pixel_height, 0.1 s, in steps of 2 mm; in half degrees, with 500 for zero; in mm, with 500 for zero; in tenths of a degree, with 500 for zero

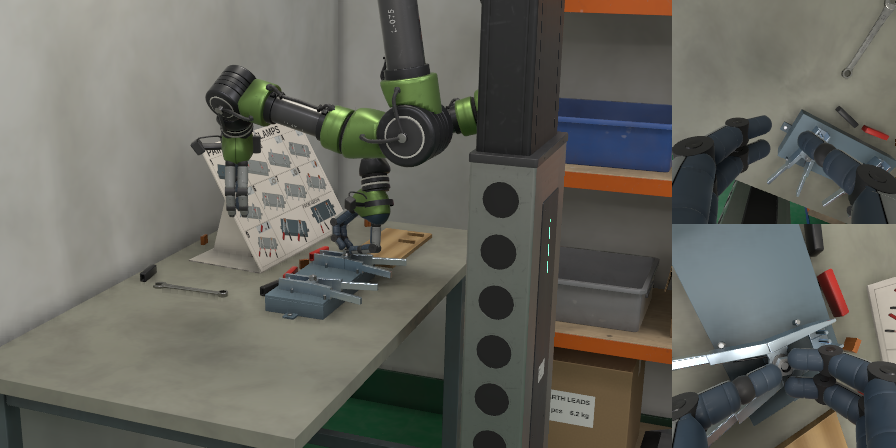R 24 683 2141, -44 90 4, -71 -37 60, 3, tips 0 -10 129, 12 12 131, -12 7 129. L -181 521 1916, 0 100 0, 0 0 100, 22, tips 0 21 146, 12 -19 147, -12 -19 146. Base. Camera 1549, 0 28 96, 100 0 0

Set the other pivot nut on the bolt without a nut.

R346251433500500500499t500500501i500500501m500500500 L238205514500500500500t500500500i500500499m500499500 B500500500
